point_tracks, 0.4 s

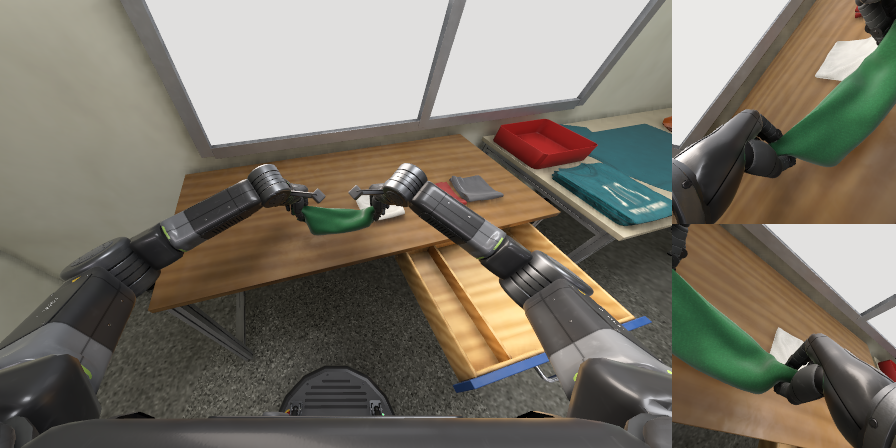R 118 -32 690, 0 65 76, -12 -75 65, 1, tips 12 32 125, 17 47 124, 5 49 127, -13 47 122, -28 60 109. L -105 -30 688, 0 64 76, -21 75 -63, 1, tips 16 -35 125, 24 -50 126, 5 -52 127, -13 -48 122, -27 -49 109. Base. Head 0 49. Camera 1446, 0 -65 -76
0: (379.2, 181.7, 0.599)
1: (374.2, 215.0, 0.683)
2: (372.6, 210.0, 0.697)
3: (0.012, 0.032, 0.125)
4: (0.017, 0.047, 0.124)
5: (0.005, 0.049, 0.127)
6: (-0.013, 0.047, 0.122)
7: (-0.028, 0.060, 0.109)
10: (295.5, 182.6, 0.596)
11: (299.7, 215.7, 0.681)
12: (301.7, 210.7, 0.694)
13: (0.016, -0.035, 0.125)
14: (0.024, -0.050, 0.126)
15: (0.005, -0.052, 0.127)
16: (-0.013, -0.048, 0.122)
17: (-0.027, -0.049, 0.109)
base: (0.000, 0.000, 0.000)
head: (-0.001, 0.849)

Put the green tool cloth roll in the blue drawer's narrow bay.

0: (379.1, 181.5, 0.599)
1: (374.0, 214.8, 0.683)
2: (372.5, 210.1, 0.696)
3: (0.017, 0.060, 0.115)
4: (0.020, 0.035, 0.119)
5: (0.004, 0.041, 0.121)
7: (-0.028, 0.060, 0.108)
10: (295.3, 182.5, 0.596)
11: (299.6, 215.5, 0.681)
12: (301.5, 210.8, 0.694)
13: (0.018, -0.063, 0.114)
14: (0.020, -0.037, 0.120)
15: (0.005, -0.043, 0.122)
16: (-0.012, -0.047, 0.122)
17: (-0.028, -0.049, 0.109)
base: (0.001, 0.004, -0.026)
